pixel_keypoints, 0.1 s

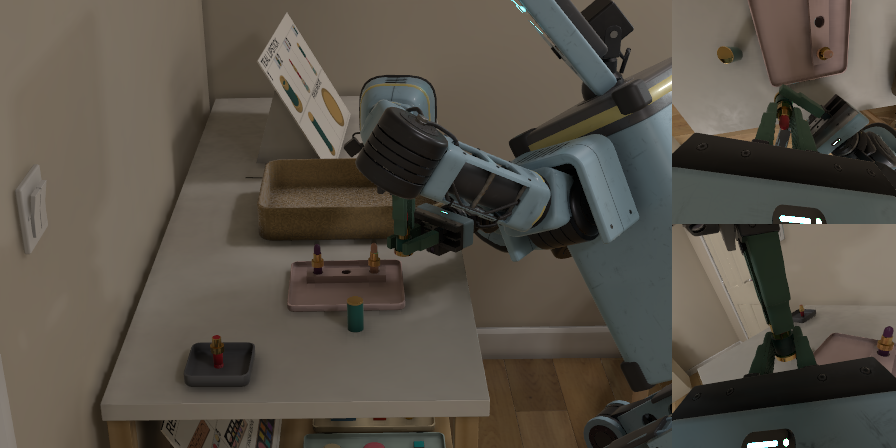R 109 34 1866, -73 29 -62, -69 -28 67, 25. L 113 1 1856, 3 91 41, 43 -38 82, 20. Base. Camera 917, -3 -91 -41

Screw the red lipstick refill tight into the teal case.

R611497500569532504559526495 L566398500571496495563502506 B500500500
